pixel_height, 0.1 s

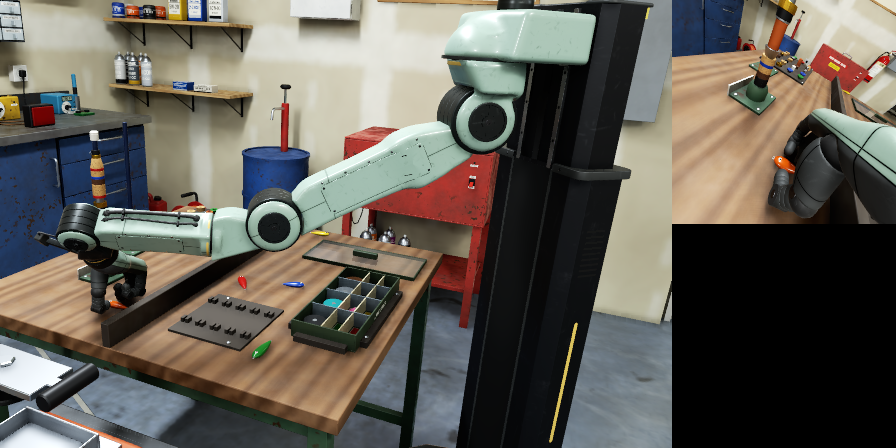R -446 559 1046, -13 99 5, 32 0 95, 14, tips 22 33 128, 24 80 131, 8 52 90, -13 48 79. Base. Camera 562, 2 32 95, 100 -5 0

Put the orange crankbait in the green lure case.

R113307000500500501498t500501500i500499500m500500499r500500500 B500500500
